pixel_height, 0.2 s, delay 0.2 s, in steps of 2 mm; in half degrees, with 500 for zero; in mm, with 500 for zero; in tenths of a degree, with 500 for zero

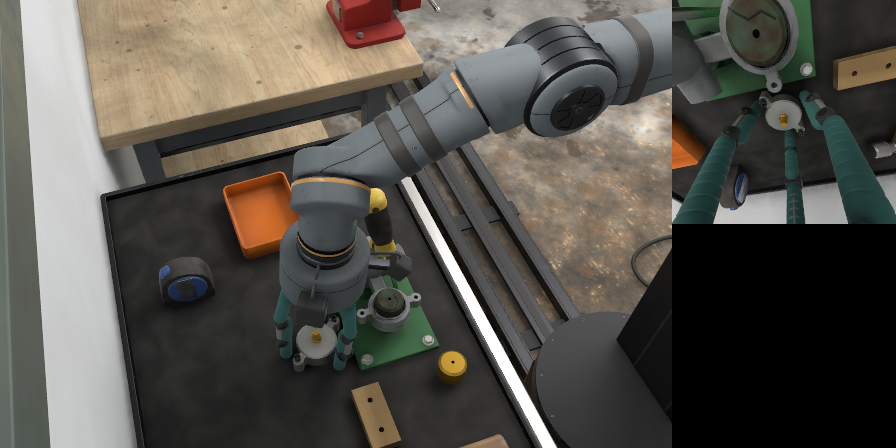R -43 797 439, -9 99 -4, 74 4 -67, 66. Base. Camera 1775, -2 78 62, 100 2 0

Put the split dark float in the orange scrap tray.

R315338492500500500500
